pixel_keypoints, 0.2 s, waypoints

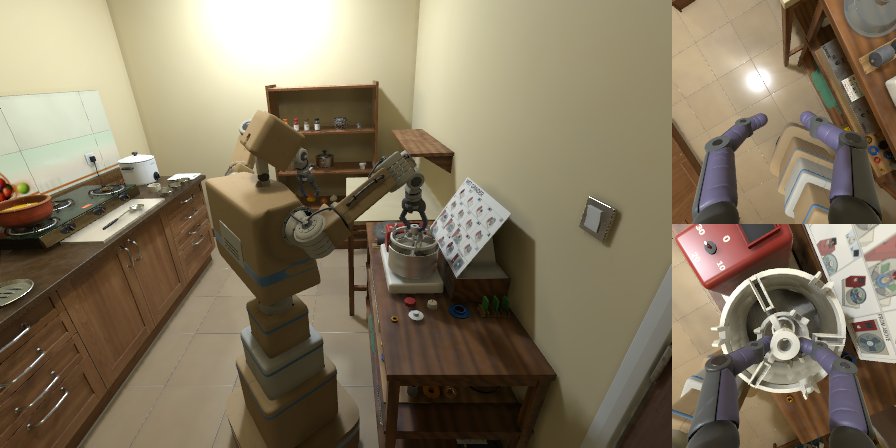R 316 15 1266, 17 77 61, 85 19 -48, 24, tips 0 -19 145, 0 21 146. L -122 -137 1553, 20 71 67, 88 17 -44, 38, tips 0 27 146, 0 -27 146. Base. Camera 822, -4 -90 -43

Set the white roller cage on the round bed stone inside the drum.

R576471503573506499580508505t500542472i500443449 L468428500481458498469456502i500499500 B500500500
